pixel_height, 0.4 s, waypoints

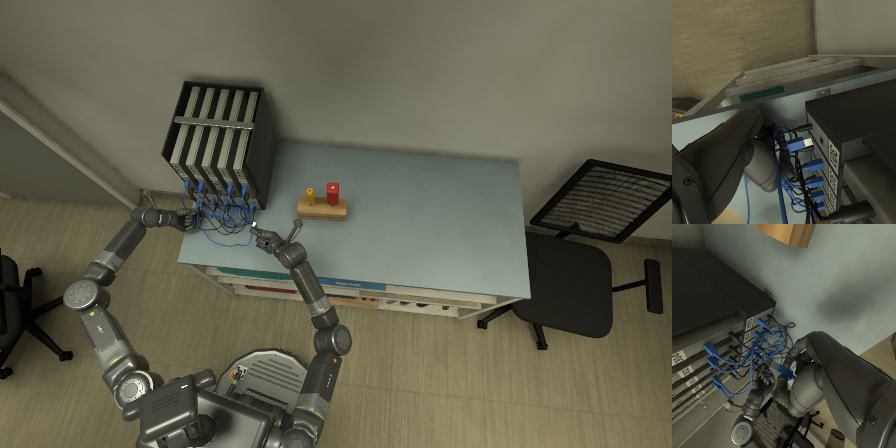R -293 1194 435, -92 -2 39, 12 94 32, 3, tips 18 33 106, 18 58 108, 6 45 63, -10 43 56, -22 42 51. L -516 1303 543, 86 33 39, 34 -94 4, 0, tips 18 -36 106, 20 -51 107, 6 -45 63, -10 -42 56, -22 -42 51. Base. Camera 1354, 1 93 36, 100 -1 0

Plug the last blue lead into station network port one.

R250228160500500500497t500504498i501494496m500500500r500500500l500500500 L202212051500500500500t501488494i502511493m500500500r500500500l500500500
